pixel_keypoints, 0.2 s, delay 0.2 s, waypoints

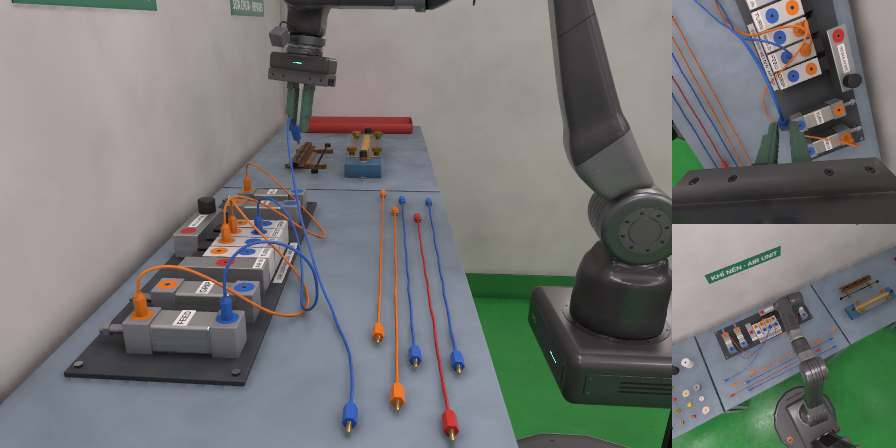R -69 -179 983, -11 95 28, -93 -20 31, 13. Base. Camera 1194, -1 -94 -34

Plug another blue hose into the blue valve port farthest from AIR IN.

R442263498432365465423362463 B500500500
